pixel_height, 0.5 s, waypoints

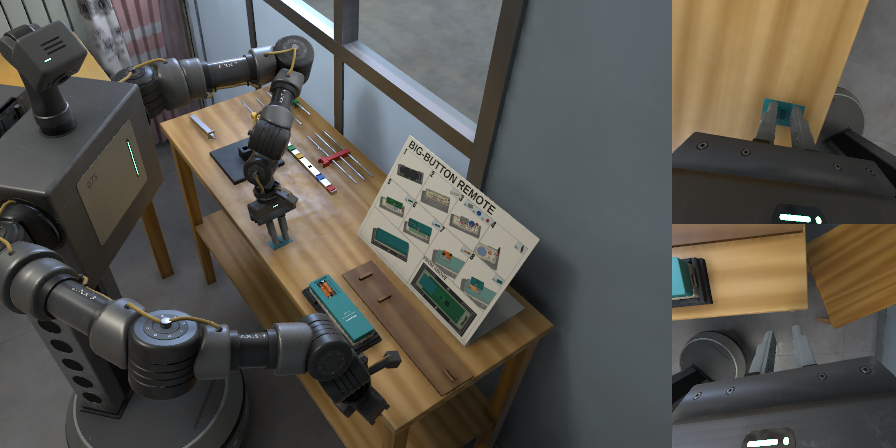R 61 1053 552, 26 94 23, 66 0 -75, 24. L -147 1114 1053, 17 96 -24, -80 0 -60, 19. Base. Camera 1133, 0 71 70, 100 0 0

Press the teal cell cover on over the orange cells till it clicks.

L279237019500500500481 B500500500
